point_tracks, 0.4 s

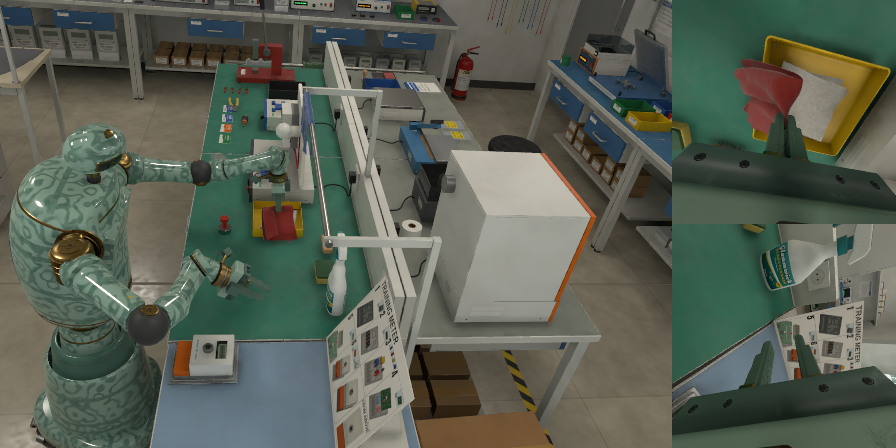R -213 200 1642, 81 41 42, 58 -69 -44, 30. L -216 -62 2117, -4 83 56, -11 -56 82, 4. Base. Camera 2107, 9 -81 -58
0: (225.4, 276.6, 1.592)
1: (257.7, 297.1, 1.654)
2: (266.6, 286.2, 1.631)
10: (276.9, 178.6, 2.051)
11: (277.4, 204.8, 2.127)
12: (277.5, 208.2, 2.108)
base: (0.000, 0.000, 0.000)

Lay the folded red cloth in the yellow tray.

0: (225.4, 276.6, 1.592)
1: (257.7, 297.1, 1.653)
2: (266.6, 286.2, 1.631)
10: (276.5, 177.4, 2.078)
11: (276.9, 203.6, 2.153)
12: (277.1, 207.1, 2.131)
